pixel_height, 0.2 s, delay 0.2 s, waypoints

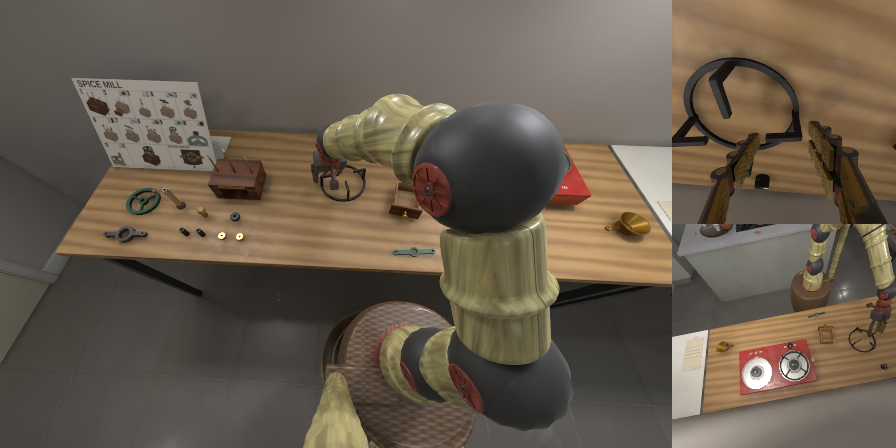R -31 664 557, -9 91 41, -98 -1 -22, 64. Base. Camera 735, 0 88 47, 100 0 0

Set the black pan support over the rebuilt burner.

R326173071500500500471 B500501500
